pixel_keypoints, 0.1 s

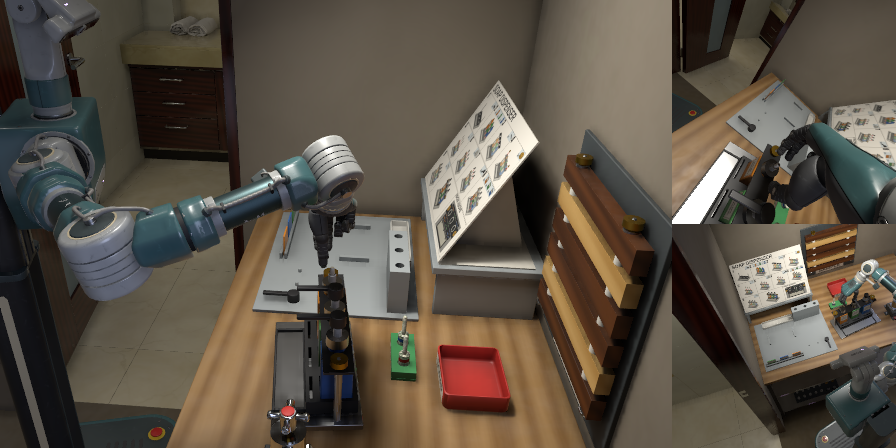R -22 46 1029, 0 88 47, -1 -47 88, 38, tips 15 20 124, 24 73 125, 6 73 125, -10 40 66, -22 39 60. Base. Camera 750, 2 -88 -47

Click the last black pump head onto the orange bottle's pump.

R476442551476546550477521547t500500500i500500500m500500500r500500500l500500500 B500500500
